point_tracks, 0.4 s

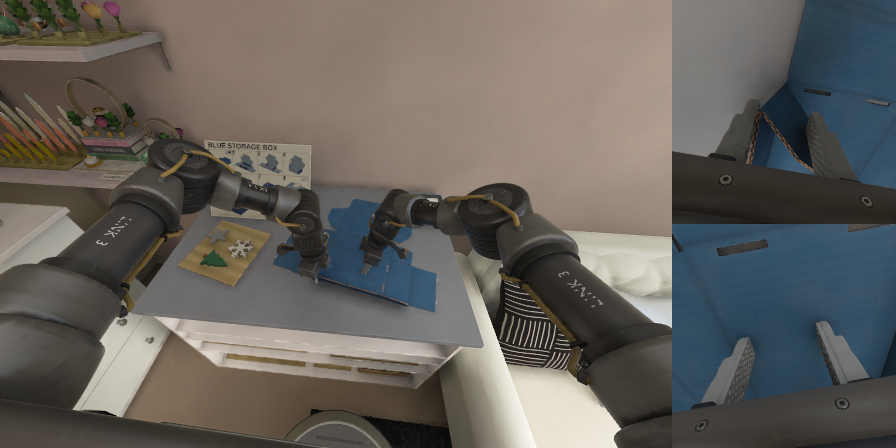R 102 134 819, -20 65 73, -26 69 -68, 58. L -59 153 751, 4 60 80, 31 -77 56, 44. Base. Head 6 45. Camera 693, 0 -70 -71
0: (376.2, 241.4, 0.731)
1: (366.5, 253.2, 0.845)
2: (362.6, 271.4, 0.792)
10: (311.7, 252.5, 0.656)
11: (319.8, 262.8, 0.769)
12: (312.5, 280.8, 0.733)
base: (0.000, 0.000, 0.000)
head: (0.110, 0.794)

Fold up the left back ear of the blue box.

0: (375.2, 245.2, 0.740)
1: (365.8, 256.5, 0.855)
2: (362.0, 275.0, 0.801)
10: (295.4, 239.5, 0.689)
11: (304.2, 253.9, 0.795)
12: (301.9, 259.3, 0.785)
